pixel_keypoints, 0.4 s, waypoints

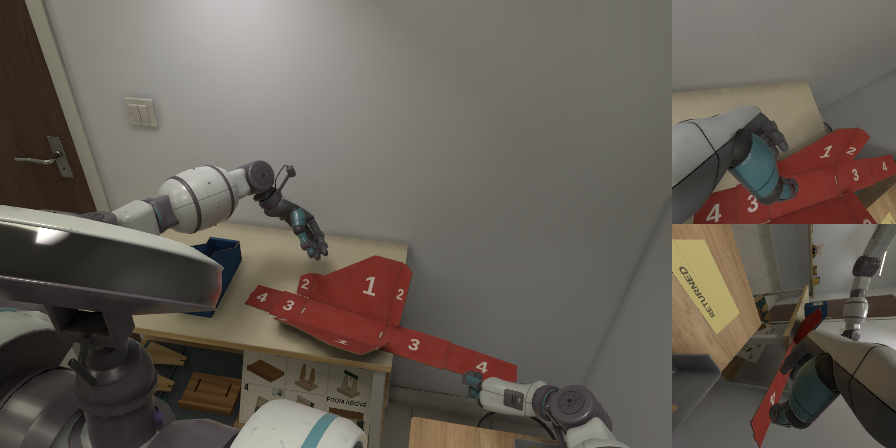R 353 361 1217, 14 5 99, -98 -13 14, 55, tips 22 21 153, 29 95 155, 6 96 154. L -54 71 1453, 45 87 -19, -33 -4 -94, 51, tips 22 -22 153, 30 -93 155, 6 -93 155. Base. Camera 1913, 0 -78 -62

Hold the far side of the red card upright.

R668789512675756512638750509t500500500i500500500m500500500 L469502523485558521494558525t500500501i500501499m500500499 B500500500
